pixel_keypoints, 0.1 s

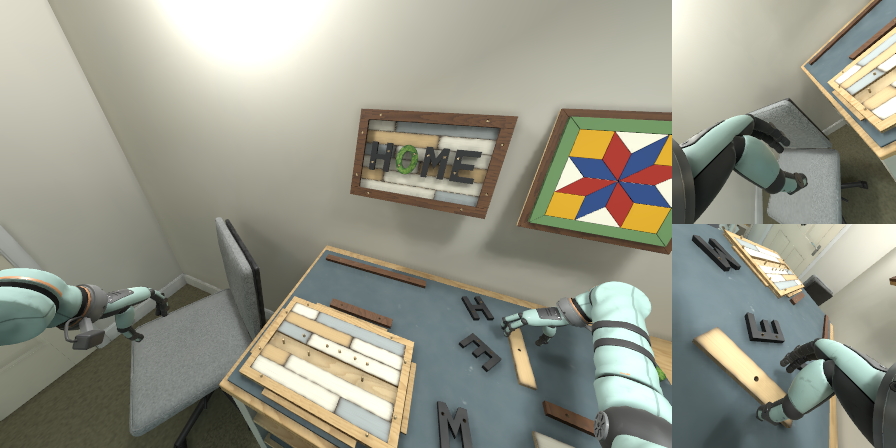R 490 296 599, -2 84 55, -92 -23 32, 58, tips 13 4 105, 17 75 106, 4 74 105. L -370 198 456, -1 84 54, -17 53 -83, 41, tips 13 -12 105, 18 -66 105, 3 -66 106. Base. Head 0 27. Camera 621, 0 -84 -54

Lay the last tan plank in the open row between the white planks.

R708624502700676504668659500t500500500i500500500m500499500 L285583500300670494328625505i500500500 B500500500 E500500
